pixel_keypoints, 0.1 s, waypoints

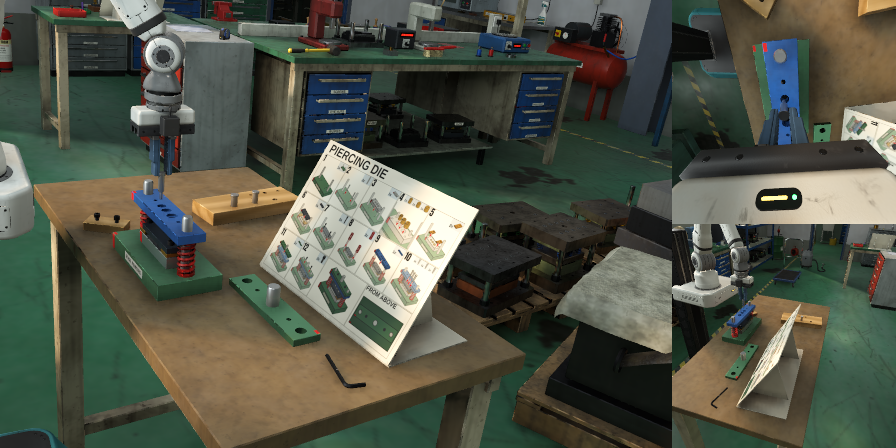R -340 -108 1386, -12 92 38, 83 -12 55, 14. Base. Camera 652, 11 -92 -37

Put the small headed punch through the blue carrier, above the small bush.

R328331502321421505330420499 B500500500
